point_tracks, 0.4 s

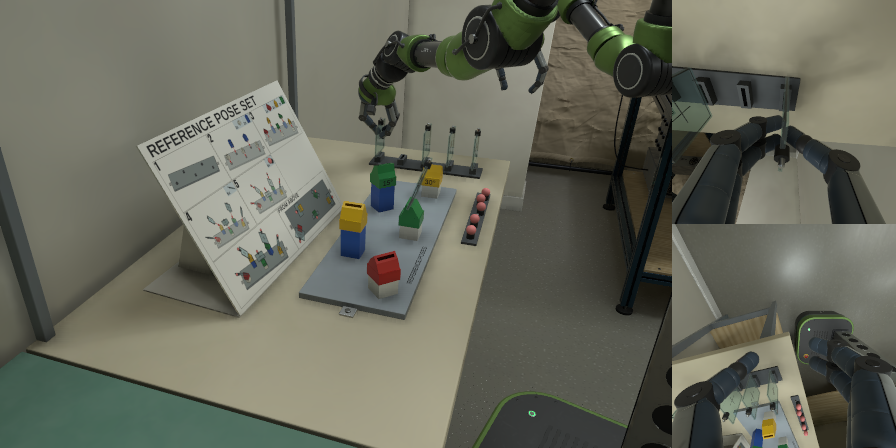R 467 -353 1452, -2 93 37, 87 19 -44, 54, tips 0 -36 145, 12 35 146, -12 35 146. L 111 -238 1437, 12 68 72, -94 -16 31, 0, tips 0 7 144, 12 -8 146, -12 -8 146. Base. Camera 550, 0 -88 -47
0: (524.6, 35.1, 1.407)
1: (503.4, 83.3, 1.468)
2: (532.9, 85.8, 1.435)
3: (0.000, -0.036, 0.145)
4: (0.012, 0.035, 0.146)
5: (-0.012, 0.035, 0.146)
10: (375.8, 88.4, 1.350)
11: (375.3, 128.4, 1.440)
12: (382.9, 129.3, 1.434)
13: (0.000, 0.007, 0.144)
14: (0.012, -0.008, 0.146)
15: (-0.012, -0.008, 0.146)
base: (0.000, 0.000, 0.000)

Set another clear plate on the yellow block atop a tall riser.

0: (524.5, 35.2, 1.407)
1: (503.2, 83.3, 1.468)
2: (533.0, 85.9, 1.435)
10: (375.8, 80.5, 1.340)
11: (375.2, 121.3, 1.430)
12: (382.9, 122.1, 1.424)
13: (0.000, -0.021, 0.126)
14: (0.012, 0.016, 0.133)
15: (-0.012, 0.016, 0.133)
